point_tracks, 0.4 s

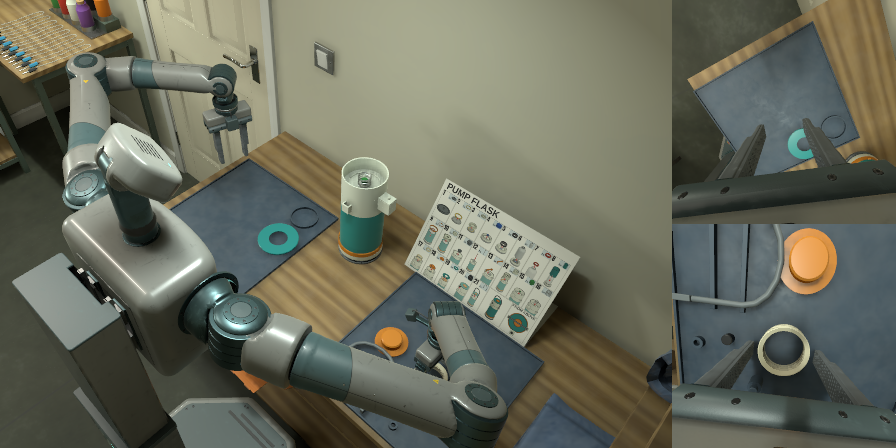R 245 385 1484, -2 68 73, 70 -51 49, 102. L -308 -208 1733, -1 68 73, 88 -34 33, 64. Base. Camera 1393, 1 -68 -73
0: (436.9, 348.3, 1.397)
1: (415.0, 388.1, 1.454)
2: (444.5, 357.8, 1.514)
10: (227.5, 121.5, 1.645)
11: (245.4, 149.6, 1.747)
12: (219.2, 158.1, 1.719)
base: (0.000, 0.000, 0.000)

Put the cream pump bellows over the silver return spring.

0: (436.1, 351.3, 1.406)
1: (414.5, 390.6, 1.464)
2: (443.8, 360.4, 1.524)
10: (227.4, 121.5, 1.645)
11: (245.3, 149.6, 1.747)
12: (219.1, 158.1, 1.719)
